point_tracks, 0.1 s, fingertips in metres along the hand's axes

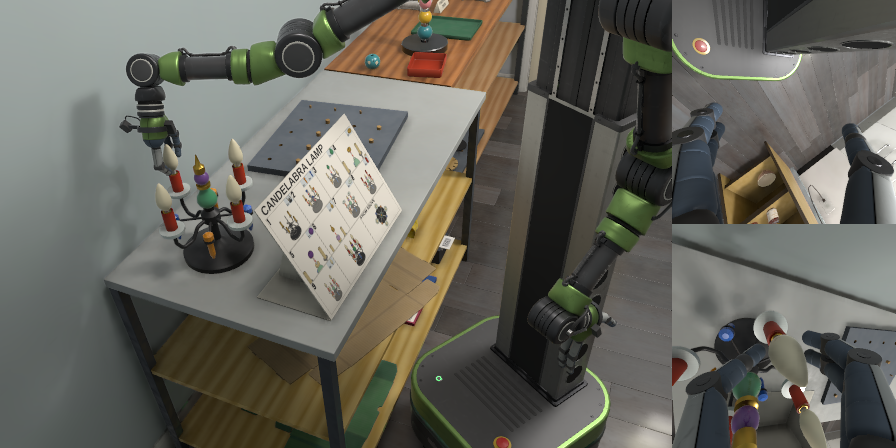R -405 -154 1518, 9 58 81, 8 -81 57, 41, tips 0 -29 145, 12 28 147, -12 29 147. L 580 275 1425, 40 57 72, 75 -66 10, 126, tips 0 75 145, 12 -74 147, -12 -74 147. Base. Camera 1810, -7 -78 -62
0: (153.3, 125.3, 1.421)
1: (166.3, 169.6, 1.500)
2: (172.0, 150.8, 1.535)
3 thumb: (0.000, -0.029, 0.145)
4 index: (0.012, 0.028, 0.147)
5 middle: (-0.012, 0.029, 0.147)
10: (582.0, 319.2, 1.339)
11: (610.2, 321.6, 1.433)
12: (565.3, 364.7, 1.418)
13 thumb: (0.000, 0.075, 0.145)
14 index: (0.012, -0.074, 0.147)
15 middle: (-0.012, -0.074, 0.147)
base: (0.000, 0.000, 0.000)

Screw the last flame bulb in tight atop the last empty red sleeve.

0: (162.5, 123.2, 1.424)
1: (174.1, 168.1, 1.502)
2: (164.8, 152.0, 1.533)
4 index: (0.012, 0.029, 0.147)
10: (582.0, 319.3, 1.339)
11: (610.1, 321.7, 1.433)
12: (565.3, 364.7, 1.418)
